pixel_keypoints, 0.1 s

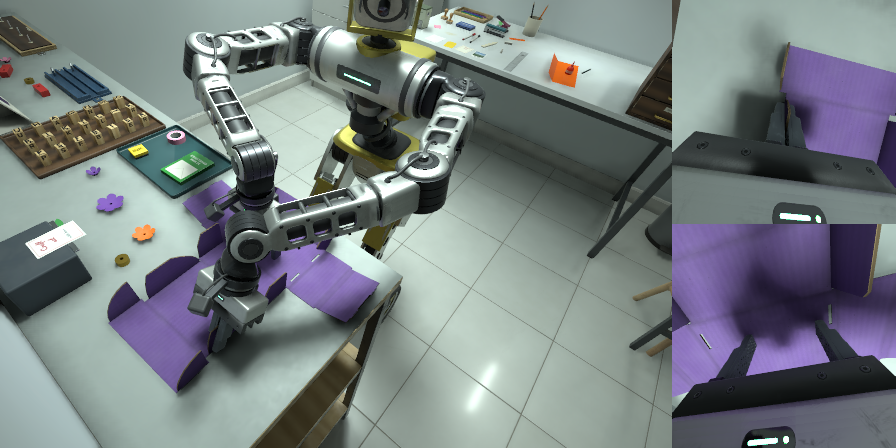R -161 37 781, -10 69 72, -79 -49 37, 83. L -198 196 620, -34 85 40, -79 -49 37, 2. Base. Camera 618, 9 -69 -72

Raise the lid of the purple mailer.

R421470514443550515405510514 L396588487377668491384677494 B500500500
